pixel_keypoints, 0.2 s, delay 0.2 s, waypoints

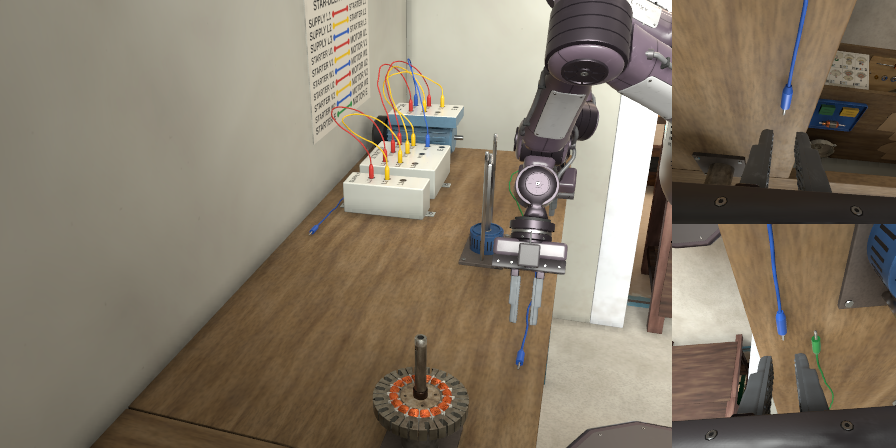R 445 -33 1392, 22 55 81, -94 -10 32, 19. L 298 147 1034, -12 99 -8, 95 9 -30, 19. Base. Camera 667, -5 -90 -43

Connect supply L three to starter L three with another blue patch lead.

R709433503715485503697483503 L692533502698647502672643502 B500500500
